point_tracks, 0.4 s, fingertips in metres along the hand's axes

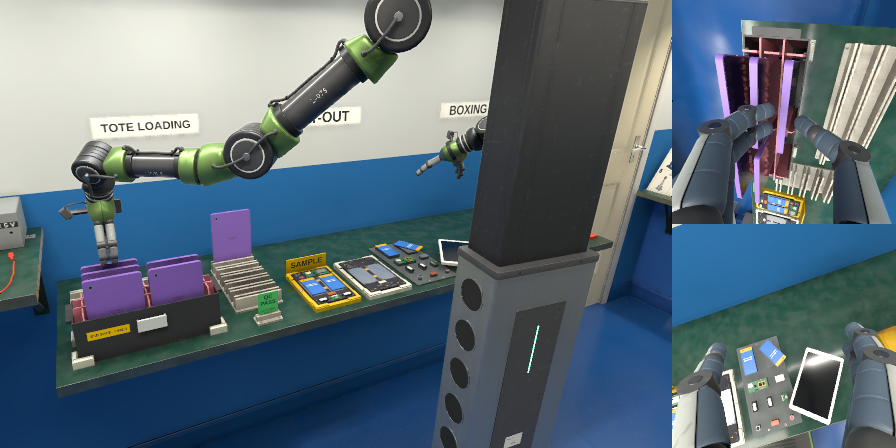R 349 -174 1611, -23 47 85, 96 -1 27, 126, tips 0 -75 146, 12 74 147, -12 74 147. L -538 76 1125, 3 97 22, -46 -18 87, 23, tips 0 20 145, 12 -19 147, -12 -20 147. Base. Camera 1542, 3 -93 -37
0: (454.0, 150.4, 1.509)
1: (418.5, 171.3, 1.592)
2: (457.6, 172.0, 1.631)
3 thumb: (0.000, -0.075, 0.146)
4 index: (0.012, 0.074, 0.147)
5 middle: (-0.012, 0.074, 0.147)
10: (100.2, 205.2, 1.098)
11: (107.0, 253.0, 1.143)
12: (107.9, 257.4, 1.106)
13 thumb: (0.000, 0.020, 0.145)
14 index: (0.012, -0.019, 0.147)
15 middle: (-0.012, -0.020, 0.147)
base: (0.000, 0.000, 0.000)

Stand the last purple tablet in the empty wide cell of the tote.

10: (115.6, 191.0, 1.126)
11: (121.7, 238.1, 1.171)
12: (123.1, 241.9, 1.134)
13 thumb: (0.000, 0.021, 0.145)
14 index: (0.012, -0.020, 0.147)
